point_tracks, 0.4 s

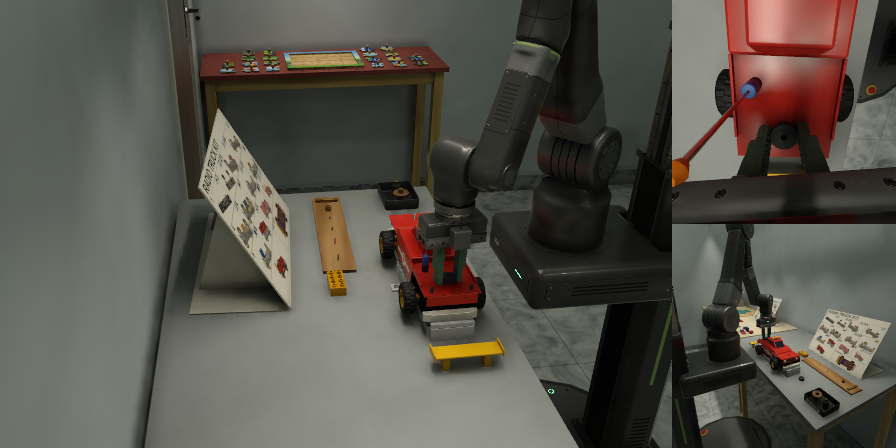R 200 92 1262, 0 88 47, 97 -12 23, 26. Base. Camera 776, 0 -88 -47
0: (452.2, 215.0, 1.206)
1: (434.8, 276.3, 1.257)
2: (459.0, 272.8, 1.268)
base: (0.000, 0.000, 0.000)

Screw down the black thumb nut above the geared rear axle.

0: (452.3, 215.3, 1.206)
1: (430.0, 272.5, 1.269)
2: (464.4, 277.1, 1.255)
